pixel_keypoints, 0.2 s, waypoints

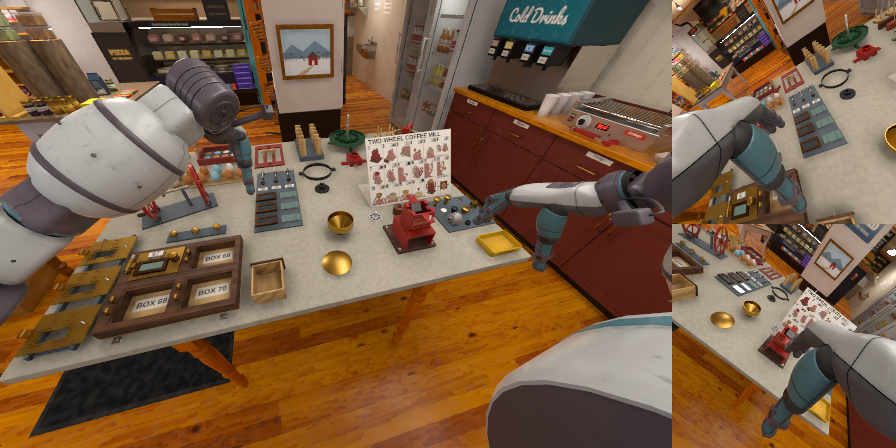R 373 32 486, 0 72 69, -37 -64 67, 119, tips 21 -14 152, 30 130 154, 6 130 155. L -246 -137 618, 0 72 69, 37 64 -67, 119, tips 22 14 152, 34 -129 154, 9 -130 154. Base. Head -22 44. Camera 665, 0 -72 -69

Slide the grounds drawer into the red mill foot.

R706452497 L397357497t500500500i500500500m500500500
